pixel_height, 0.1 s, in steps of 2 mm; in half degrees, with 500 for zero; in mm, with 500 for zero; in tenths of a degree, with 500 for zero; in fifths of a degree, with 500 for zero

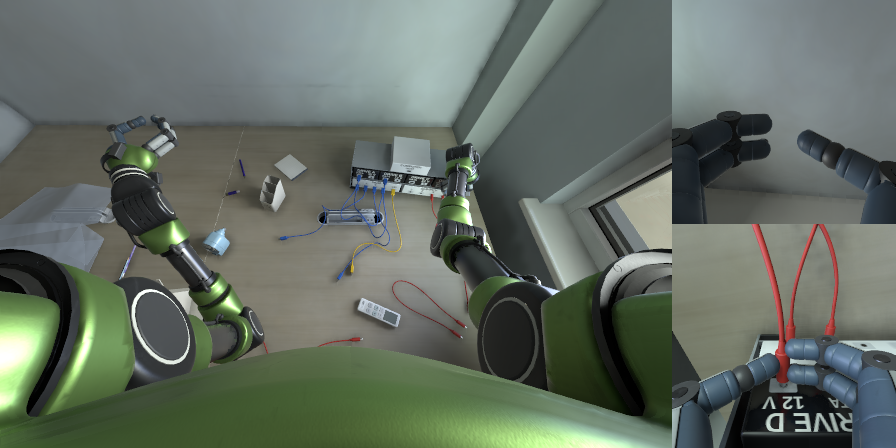R 487 778 561, 1 100 7, -100 0 7, 4, tips 0 -12 129, 12 10 130, -12 9 130. L -423 341 454, 9 -13 99, -99 -11 8, 20, tips 0 19 129, 12 -18 130, -12 -18 130. Base. Head 0 62. Camera 1625, 0 88 47, 100 0 0

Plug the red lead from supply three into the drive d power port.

R450191424500500500496t500509494i500489492m500492495 L151118642500500500500t500500500i500500500m500500500 B500500500 E500500
